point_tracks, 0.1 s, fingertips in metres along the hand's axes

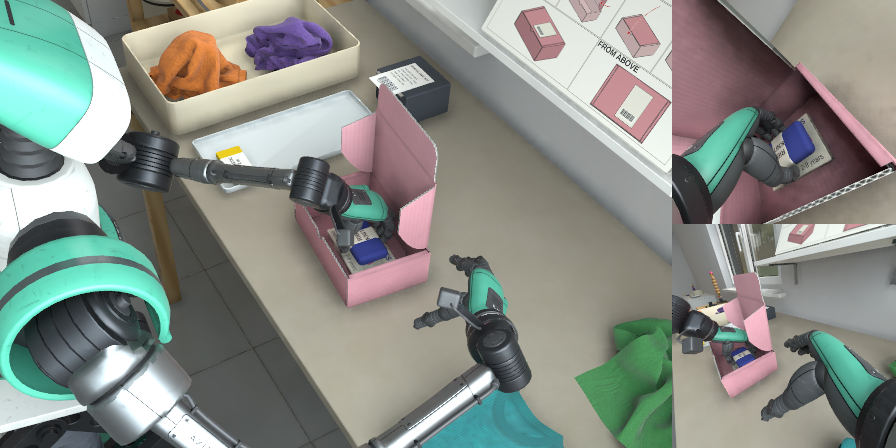R 156 102 1259, -52 9 85, 53 -74 41, 96, tips 15 -12 123, 21 105 124, 4 106 126, -12 107 122, -28 105 102. L 49 30 1479, -6 58 81, -92 29 -28, 57, tips 14 -11 124, 20 -82 125, 4 -83 125, -12 -83 122, -27 -80 110. Base. Camera 1871, 1 -71 -70
0: (493.7, 288.8, 1.157)
1: (420.2, 321.6, 1.235)
2: (457.6, 261.3, 1.282)
3 thumb: (0.015, -0.012, 0.123)
4 index: (0.021, 0.105, 0.124)
5 middle: (0.004, 0.106, 0.126)
6 ring: (-0.012, 0.107, 0.122)
7 little: (-0.028, 0.105, 0.102)
10: (369.3, 198.8, 1.382)
11: (342.8, 246.7, 1.468)
12: (382.4, 234.0, 1.490)
13 thumb: (0.014, -0.011, 0.124)
14 index: (0.020, -0.082, 0.125)
15 middle: (0.004, -0.083, 0.125)
16 ring: (-0.012, -0.083, 0.122)
17 little: (-0.027, -0.080, 0.110)
base: (0.000, 0.000, 0.000)

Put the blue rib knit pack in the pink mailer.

0: (493.9, 288.7, 1.157)
1: (420.4, 321.5, 1.236)
2: (457.8, 261.3, 1.283)
4 index: (0.021, 0.105, 0.125)
5 middle: (0.004, 0.107, 0.125)
7 little: (-0.028, 0.104, 0.103)
10: (369.5, 199.3, 1.384)
11: (340.2, 247.9, 1.469)
12: (384.4, 233.9, 1.493)
13 thumb: (0.014, -0.006, 0.124)
14 index: (0.020, -0.090, 0.125)
15 middle: (0.004, -0.088, 0.125)
16 ring: (-0.012, -0.088, 0.122)
17 little: (-0.027, -0.087, 0.110)
